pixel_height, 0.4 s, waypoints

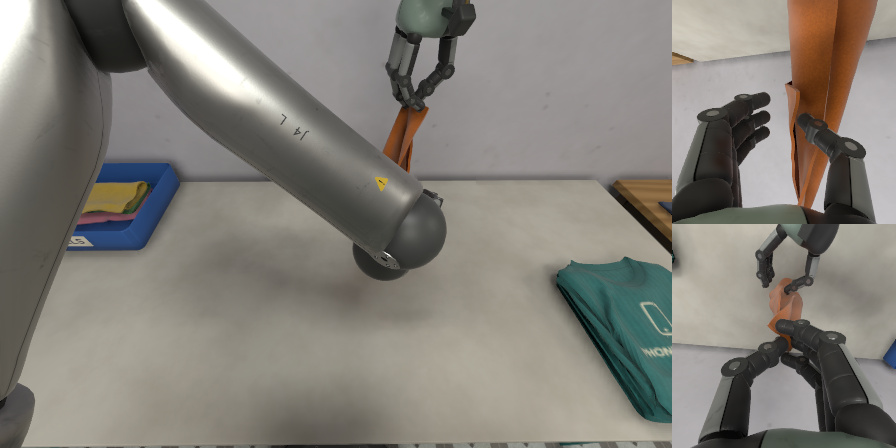R 126 190 443, 0 100 -1, -98 -1 -19, 0, tips 0 -4 143, 23 0 143, 0 13 148, -23 2 144. L 141 371 391, 36 45 82, -92 0 40, 31, tips 0 25 145, 23 -24 147, 0 -24 147, -23 -24 146. Base. Head 0 48. Camera 667, 0 75 67, 100 0 0

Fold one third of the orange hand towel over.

R414095477t500508496i500500500m500487495r500501500 L409198282500500500501t500500500i500501500m500500500r500500500 B500500500
